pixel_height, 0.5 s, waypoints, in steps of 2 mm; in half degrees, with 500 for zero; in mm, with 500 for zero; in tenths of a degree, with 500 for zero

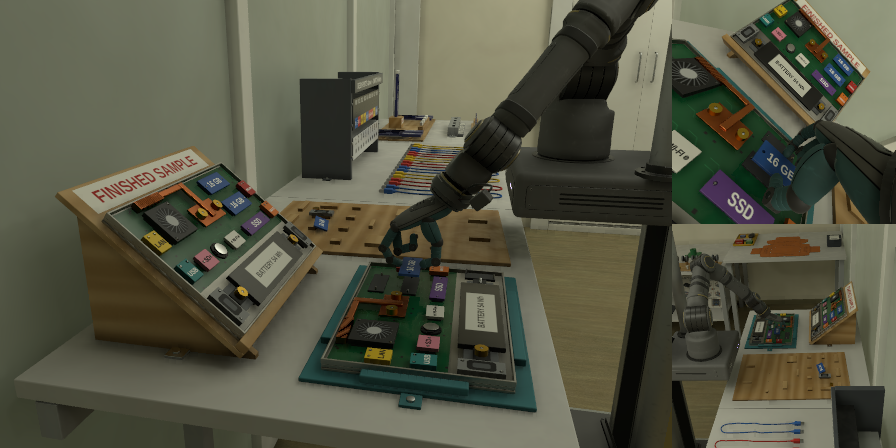R 110 318 792, -1 100 -5, -97 0 25, 15, tips 14 20 91, 15 57 92, 5 38 53. Base. Camera 1124, 0 30 95, 100 1 0

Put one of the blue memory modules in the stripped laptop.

R409277396500499500485t500509497i501490496m500500501
